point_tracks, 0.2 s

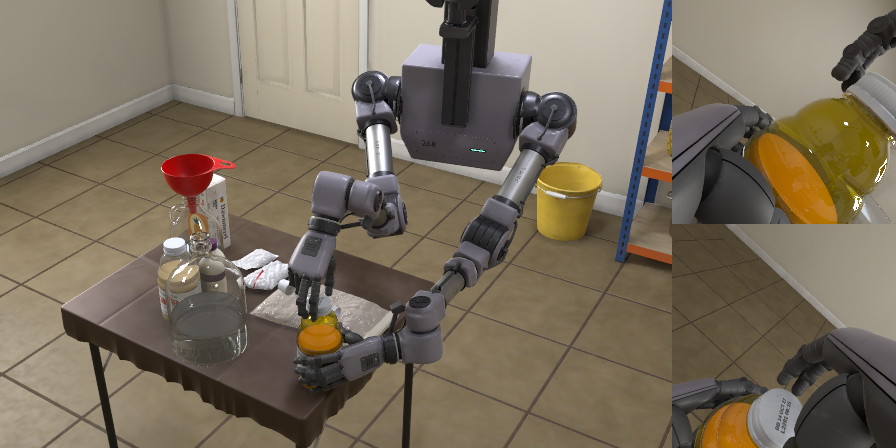R -33 155 1640, 1 87 50, -41 46 -79, 72, tips 15 3 124, 25 91 125, 5 90 125, -11 40 66, -27 38 60. L -41 248 1697, -85 -13 52, 52 -43 74, 96, tips 15 30 112, 28 -123 113, 5 -124 114, -18 -124 110, -43 -118 90. Base. Camera 1146, -1 -87 -50
0: (317.0, 249.7, 1.580)
1: (328.0, 288.9, 1.677)
2: (308.3, 313.7, 1.604)
3: (0.015, 0.003, 0.124)
4: (0.025, 0.091, 0.125)
5: (0.005, 0.090, 0.125)
6: (-0.011, 0.040, 0.066)
7: (-0.027, 0.038, 0.060)
10: (365.8, 356.1, 1.635)
11: (330.0, 328.8, 1.740)
12: (299.8, 359.4, 1.654)
13: (0.015, 0.030, 0.112)
14: (0.028, -0.123, 0.113)
15: (0.005, -0.124, 0.114)
16: (-0.018, -0.124, 0.110)
17: (-0.043, -0.118, 0.090)
base: (0.000, 0.000, 0.000)

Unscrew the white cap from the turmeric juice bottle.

0: (316.8, 249.2, 1.580)
1: (328.0, 288.5, 1.676)
2: (308.3, 313.3, 1.603)
4: (0.024, 0.091, 0.125)
7: (-0.027, 0.037, 0.060)
10: (364.1, 355.6, 1.637)
11: (328.5, 328.5, 1.742)
12: (298.3, 359.0, 1.657)
15: (0.005, -0.125, 0.113)
17: (-0.044, -0.118, 0.090)
